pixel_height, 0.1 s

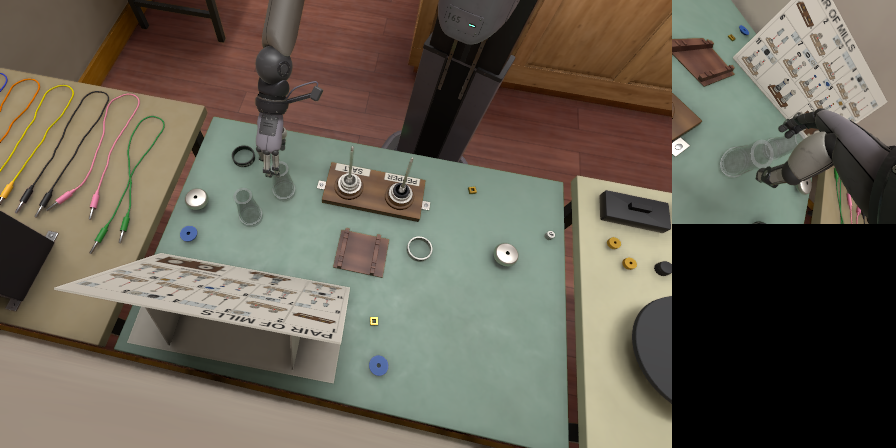R -117 751 491, 0 100 0, -21 0 -98, 57, tips 12 4 105, 20 74 106, 5 75 106, -8 34 56. Base. Camera 897, 1 91 41, 100 -2 0

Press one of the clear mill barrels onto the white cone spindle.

R277160142500500500499t500500500i500501500m500500500r500500500 B500500500
